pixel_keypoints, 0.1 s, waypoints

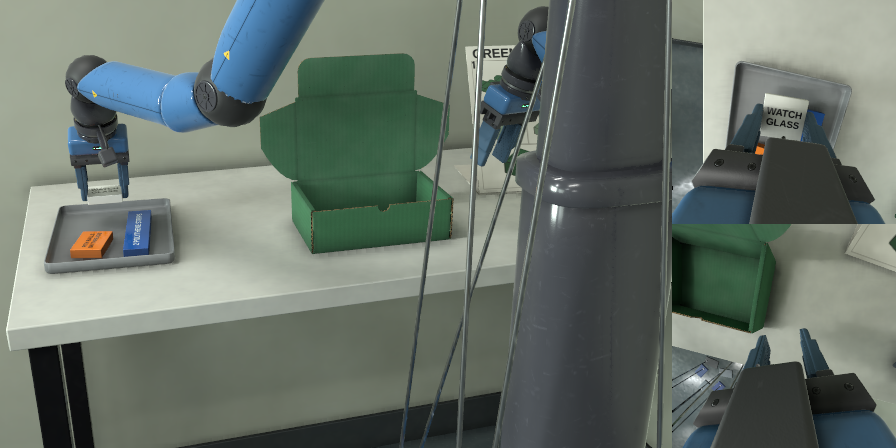R 260 -117 1383, -26 80 54, 78 -16 60, 45. L -406 -60 1447, -8 76 65, 97 -9 22, 57. Base. Camera 537, 0 -93 -36

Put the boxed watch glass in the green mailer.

R679300500640397500665391500 L310348489334432489295436491 B500500500
